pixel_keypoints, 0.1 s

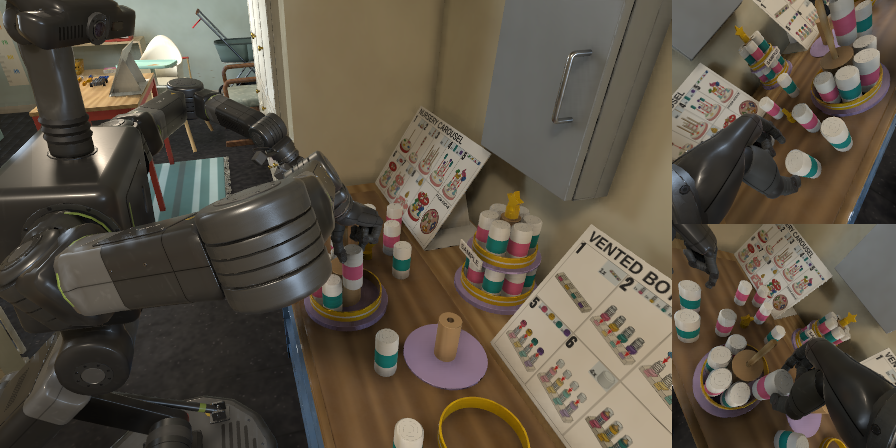R 32 52 826, 2 85 53, 72 -38 58, 22, tips 14 21 124, 14 70 125, 7 45 63, -10 43 56, -22 42 51. L -64 -37 1089, 2 85 53, -96 -13 25, 36, tips 15 -11 124, 15 -81 125, 6 -43 74, -10 -40 66, -22 -39 60. Base. Camera 675, -2 -85 -53

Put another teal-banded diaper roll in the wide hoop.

R517482518511562526520554514t501514497i502486497m500500500r500500500l501500501 L473427512466487511484491513t500495500i500505500m500500500r500500500l500500500 B500500500
